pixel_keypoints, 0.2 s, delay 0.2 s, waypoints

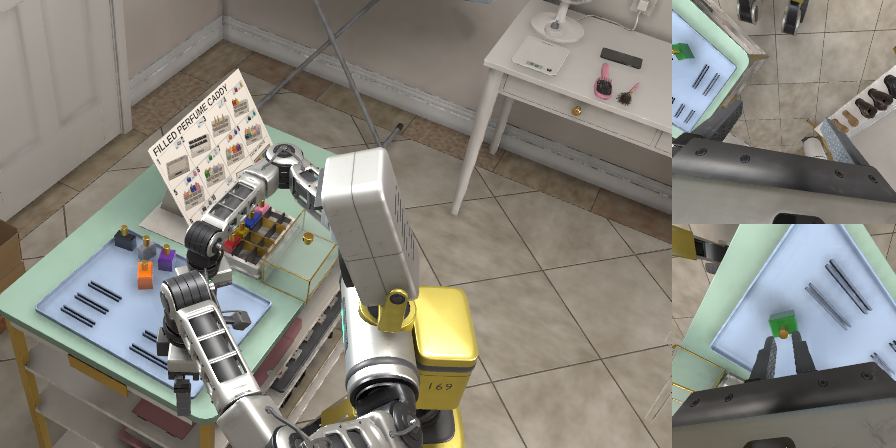R -290 179 1723, -11 71 69, -89 23 -38, 23. L -244 254 1295, -12 72 69, 4 69 -72, 110. Base. Camera 2207, 12 -72 -69

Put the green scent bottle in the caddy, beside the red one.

R368564500377616500359624500 L351660500 B500500500
